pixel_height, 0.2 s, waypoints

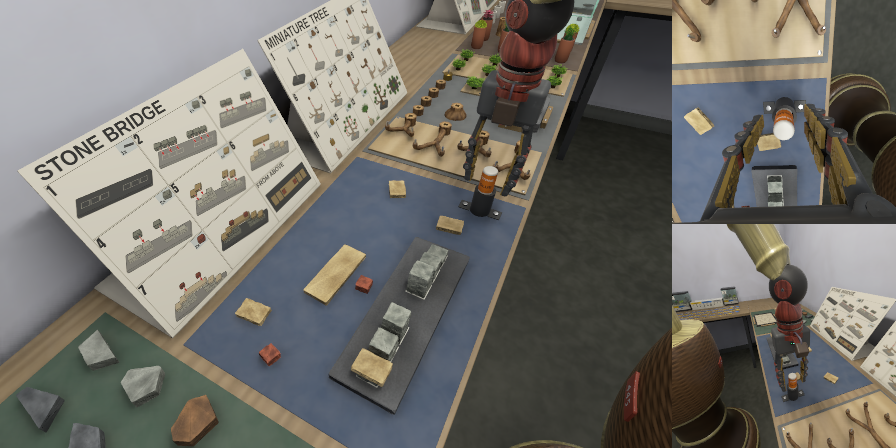R 263 459 589, -1 100 0, 86 1 -51, 57. Base. Camera 545, -3 70 72, 100 4 0

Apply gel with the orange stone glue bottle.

R489174085501500500464 B500500500
